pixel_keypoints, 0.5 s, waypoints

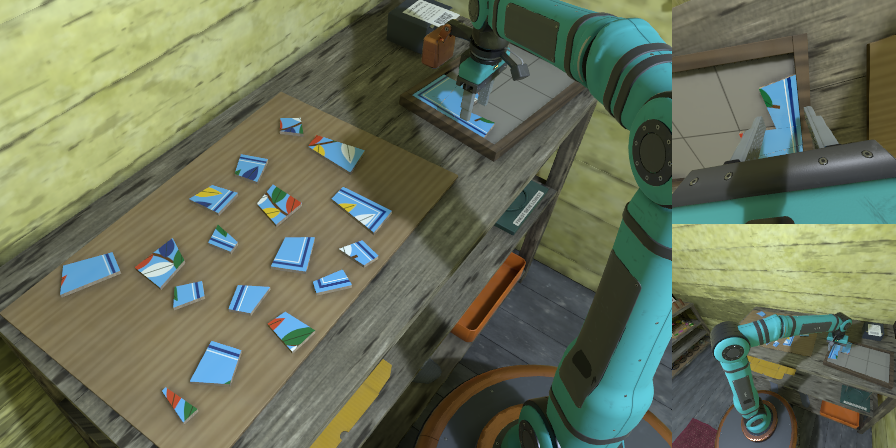R 283 -240 1251, -1 65 76, -66 57 -49, 55. Camera 856, 0 -65 -76

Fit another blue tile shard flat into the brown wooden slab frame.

R594296386598355404572400385
